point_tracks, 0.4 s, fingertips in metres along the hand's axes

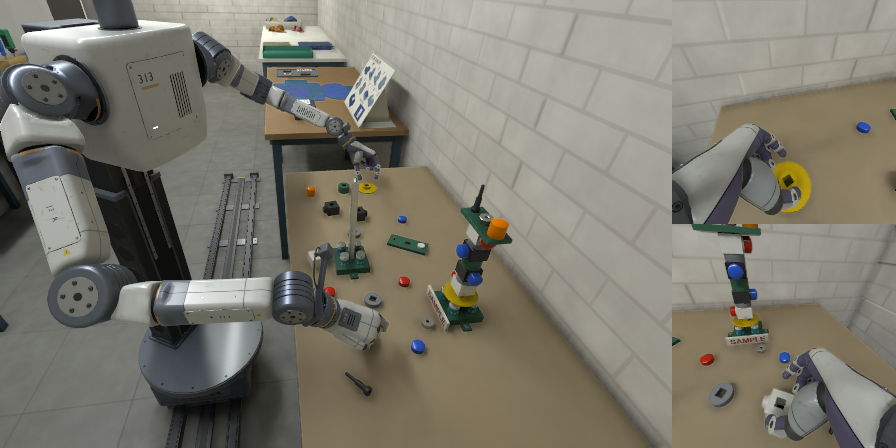R 63 212 739, 17 39 91, 93 24 -28, 37, tips 15 11 124, 15 82 126, 6 43 74, -10 40 66, -22 39 60. L 121 -181 1306, 9 99 6, -98 10 -17, 30, tips 15 -16 124, 15 -78 126, 6 -43 74, -10 -40 66, -21 -39 59. Base. Camera 669, 3 -81 -59
0: (357.9, 313.8, 0.631)
1: (351.8, 317.8, 0.747)
2: (377.1, 326.2, 0.731)
3 thumb: (0.015, 0.011, 0.124)
4 index: (0.015, 0.082, 0.126)
5 middle: (0.006, 0.043, 0.074)
6 ring: (-0.010, 0.040, 0.066)
7 little: (-0.022, 0.039, 0.060)
10: (364.3, 143.3, 1.299)
11: (360.5, 175.7, 1.301)
12: (373.2, 174.7, 1.310)
13 thumb: (0.015, -0.016, 0.124)
14 index: (0.015, -0.078, 0.126)
15 middle: (0.006, -0.043, 0.074)
16 ring: (-0.010, -0.040, 0.066)
17 little: (-0.021, -0.039, 0.059)
base: (0.000, 0.000, 0.000)

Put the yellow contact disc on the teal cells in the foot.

0: (357.9, 313.8, 0.631)
1: (351.7, 317.8, 0.747)
2: (377.0, 326.3, 0.731)
3 thumb: (0.015, 0.012, 0.124)
4 index: (0.015, 0.083, 0.126)
5 middle: (0.006, 0.043, 0.073)
10: (364.1, 149.0, 1.312)
11: (360.2, 181.1, 1.315)
12: (372.5, 180.2, 1.323)
13 thumb: (0.015, -0.018, 0.124)
14 index: (0.015, -0.075, 0.126)
15 middle: (0.006, -0.043, 0.075)
16 ring: (-0.010, -0.040, 0.065)
17 little: (-0.022, -0.039, 0.059)
